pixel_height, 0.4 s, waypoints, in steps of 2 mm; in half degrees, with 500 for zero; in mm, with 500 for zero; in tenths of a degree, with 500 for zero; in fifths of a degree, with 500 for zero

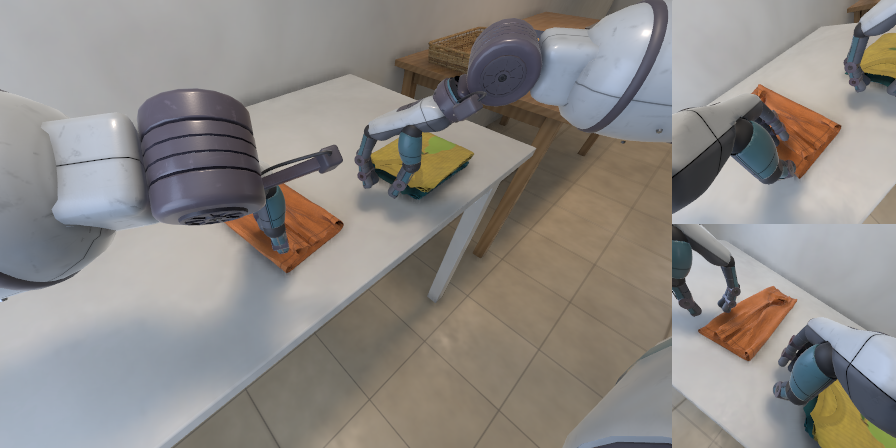R 87 338 436, -10 99 -11, -80 -1 60, 30, tips 21 33 154, 30 83 154, 6 83 155. L -97 343 319, 13 99 7, 39 1 -92, 39, tips 21 -29 153, 30 -88 155, 6 -88 155. Base. Head -30 46. Camera 1222, 0 72 70, 100 0 0

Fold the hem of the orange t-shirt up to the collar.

R319198442500472499501t500500500i500500500m500500500 L275230439500500500499t500500500i500500500m500500500 B500500500
